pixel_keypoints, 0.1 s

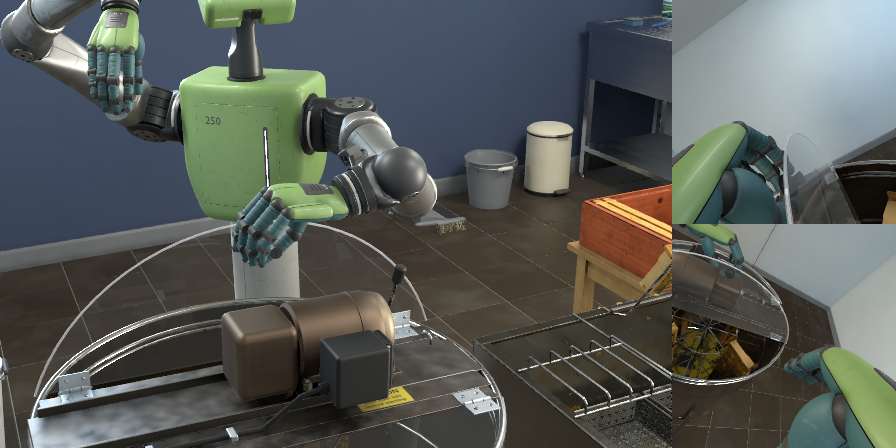R -327 -204 1470, 2 93 36, 1 36 -93, 96, tips 15 -12 123, 21 106 124, 4 106 125, -13 107 122, -28 104 102. L -111 36 1226, -59 79 17, 73 42 54, 17, tips 15 -28 125, 21 -66 125, 4 -55 126, -12 -53 122, -28 -55 109. Camera 1737, -2 -93 -36

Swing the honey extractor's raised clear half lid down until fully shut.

R288195500 L461420519420534514403520519t501493499i500503500m500502499r500499500l500498500
